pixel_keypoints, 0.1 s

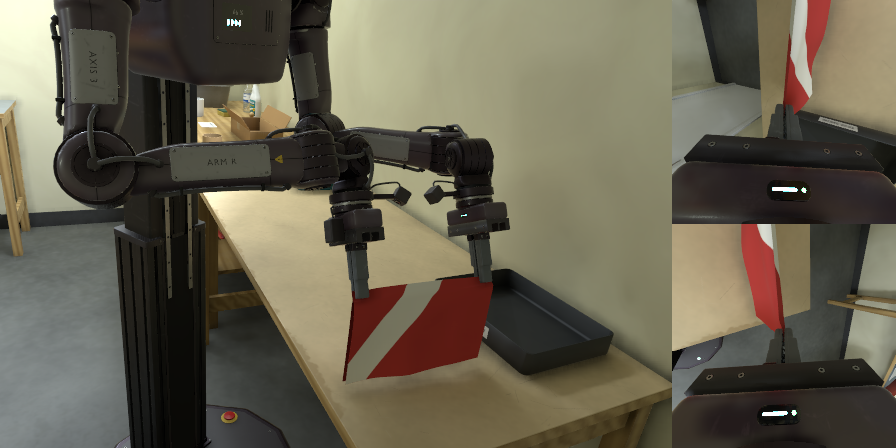R 37 103 762, 9 99 -8, 37 -10 -92, 2. L 255 89 853, 10 99 -8, -37 11 92, 2. Base. Camera 1346, 9 -93 -36

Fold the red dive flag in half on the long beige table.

R514488511519601506524602512 L635477509640579505646579511 B500500500
